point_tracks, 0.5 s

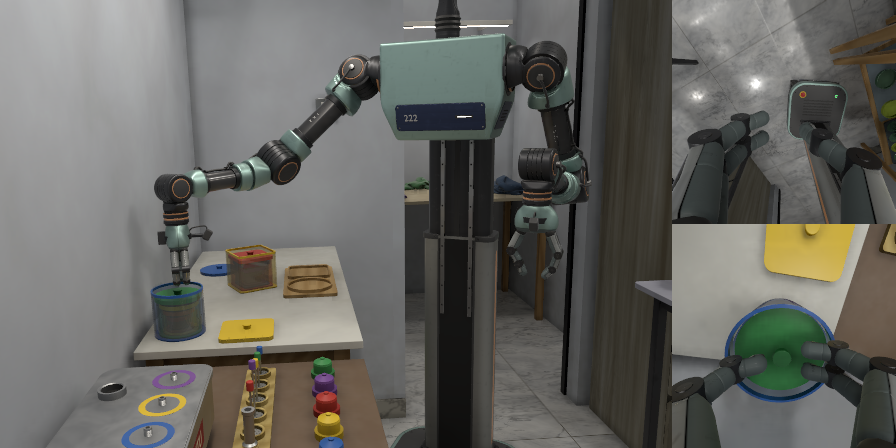R -378 146 1415, 5 99 14, 28 12 -95, 31, tips 0 -24 129, 12 23 130, -12 23 130. L 440 102 1280, 3 98 19, -90 -6 43, 31, tips 0 24 146, 12 -23 147, -12 -23 147. Base. Camera 1323, -3 -98 -19
0: (176.6, 234.2, 1.398)
1: (180.5, 280.3, 1.439)
2: (181.1, 284.9, 1.391)
3: (0.000, -0.024, 0.129)
4: (0.012, 0.023, 0.130)
5: (-0.012, 0.023, 0.130)
10: (535.5, 215.6, 1.258)
11: (521.7, 267.9, 1.291)
12: (545.6, 270.0, 1.269)
13: (0.000, 0.024, 0.146)
14: (0.012, -0.023, 0.147)
15: (-0.012, -0.023, 0.147)
base: (0.000, 0.000, 0.000)

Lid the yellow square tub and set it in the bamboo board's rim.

0: (216.1, 238.7, 1.392)
1: (218.3, 284.3, 1.435)
2: (221.0, 289.5, 1.388)
3: (0.000, -0.025, 0.129)
4: (0.012, 0.024, 0.131)
5: (-0.012, 0.024, 0.131)
10: (535.7, 215.6, 1.258)
11: (521.8, 267.9, 1.292)
12: (545.8, 270.0, 1.270)
13: (0.000, 0.025, 0.146)
